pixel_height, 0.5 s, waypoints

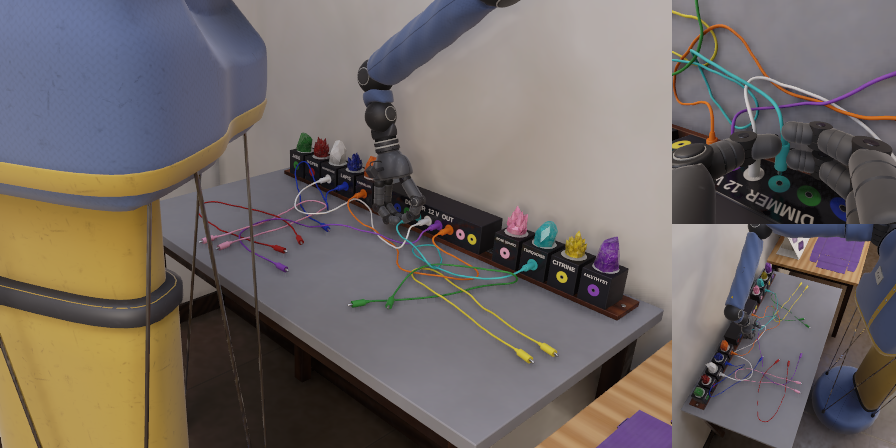R 180 681 1545, 24 93 -28, -64 37 67, 1, tips 0 -14 158, 15 7 160, -15 13 161. Base. Camera 723, 1 41 91, 100 -2 0

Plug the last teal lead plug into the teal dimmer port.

R402222039501500500499t500516490i500486492m500485492 B500500500
